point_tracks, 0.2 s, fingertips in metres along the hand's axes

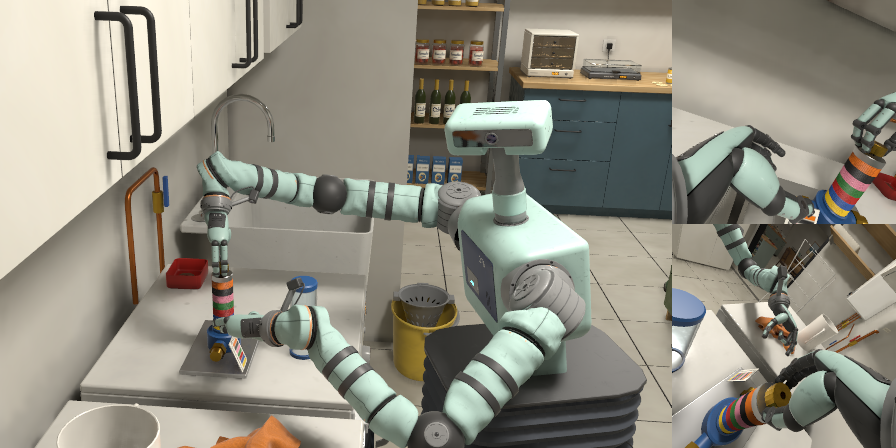R -238 91 1522, -2 93 36, 4 36 -93, 29, tips 13 19 105, 20 60 105, 5 60 106. L -195 187 1413, -30 6 95, 95 -9 30, 41, tips 13 -3 104, 12 -76 105, 5 -37 62. Base. Camera 832, 2 -93 -36
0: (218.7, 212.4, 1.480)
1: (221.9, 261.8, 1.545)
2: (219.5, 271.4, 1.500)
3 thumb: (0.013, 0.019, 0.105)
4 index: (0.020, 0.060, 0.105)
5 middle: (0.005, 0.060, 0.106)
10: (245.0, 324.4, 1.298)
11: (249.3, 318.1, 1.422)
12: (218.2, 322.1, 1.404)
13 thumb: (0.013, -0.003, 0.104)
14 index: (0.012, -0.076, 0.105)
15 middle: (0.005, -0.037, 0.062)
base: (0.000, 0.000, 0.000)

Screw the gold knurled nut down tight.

0: (218.9, 212.9, 1.478)
1: (220.0, 262.7, 1.541)
2: (221.8, 271.4, 1.501)
4 index: (0.020, 0.055, 0.105)
5 middle: (0.005, 0.054, 0.105)
10: (245.0, 324.6, 1.298)
11: (249.3, 318.3, 1.421)
12: (218.4, 322.2, 1.403)
13 thumb: (0.012, -0.003, 0.104)
14 index: (0.013, -0.075, 0.105)
15 middle: (0.005, -0.036, 0.062)
